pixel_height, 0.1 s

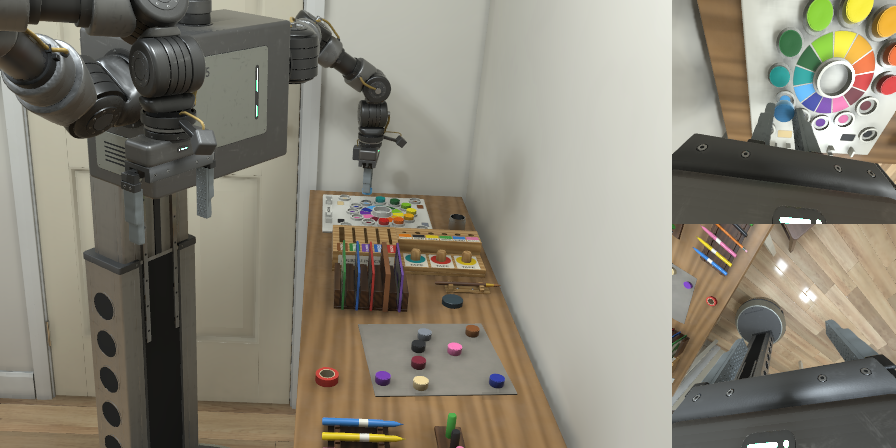R -198 428 991, 0 100 0, -59 0 -81, 110. L 127 772 2096, 0 100 0, -15 -1 -99, 26. Base. Camera 833, 2 39 92, 100 -5 0

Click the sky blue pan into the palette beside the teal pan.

R170220406500500500500 L366188053500500500474 B500500500
